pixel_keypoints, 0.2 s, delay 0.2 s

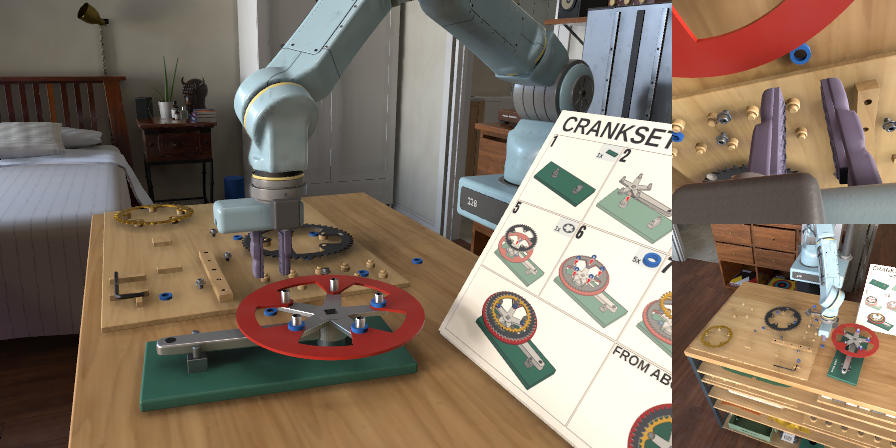R -71 52 722, -1 96 28, -94 9 -33, 22. Base. Camera 1156, 1 -96 -29

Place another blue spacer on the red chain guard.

R440465519458597516426602520 B500500500
